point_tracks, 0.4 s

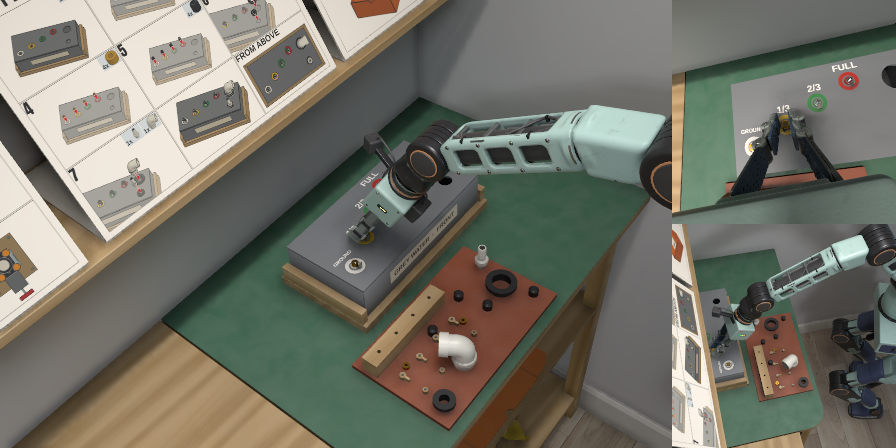R 46 6 1323, -34 38 86, 59 -63 51, 17. Base. Camera 1871, -10 -69 -71
0: (390.3, 197.1, 1.219)
1: (356.0, 233.2, 1.313)
2: (368.4, 219.4, 1.332)
base: (0.000, 0.000, 0.000)

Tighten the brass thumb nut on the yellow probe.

0: (397.0, 180.3, 1.241)
1: (361.4, 233.3, 1.308)
2: (362.1, 217.5, 1.334)
